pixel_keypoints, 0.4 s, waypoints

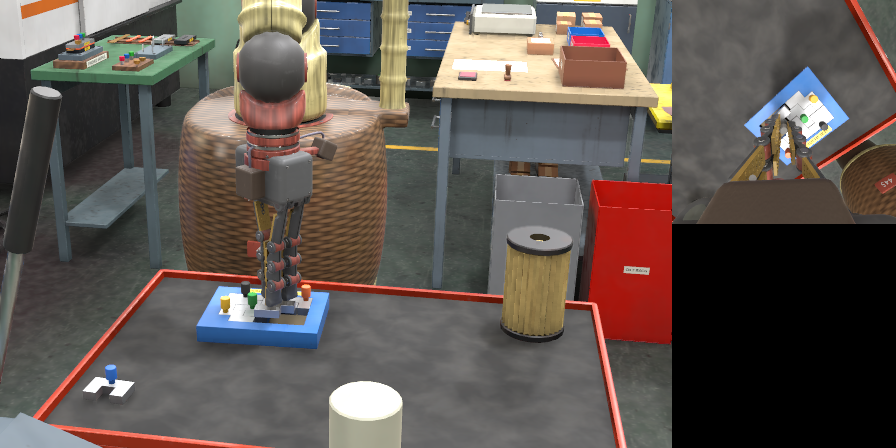R -77 78 1194, -1 94 35, -69 -26 68, 10. Camera 559, 1 -94 -35

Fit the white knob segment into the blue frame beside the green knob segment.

R438465502444602505434596499
